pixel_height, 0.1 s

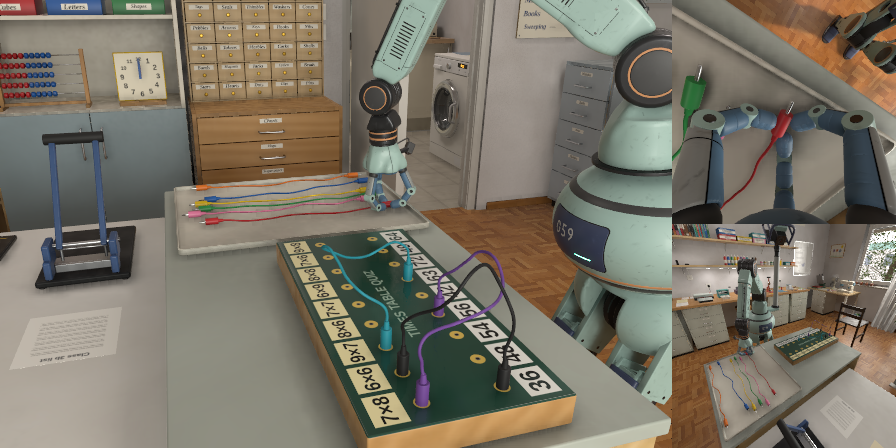R 114 430 1189, 9 100 3, 28 0 -96, 17, tips 0 -17 132, 13 8 132, -14 8 132. Base. Camera 436, 0 37 93, 100 0 0

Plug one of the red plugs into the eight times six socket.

R386205009500500500496t500503499i499499500m501498499 B500500500
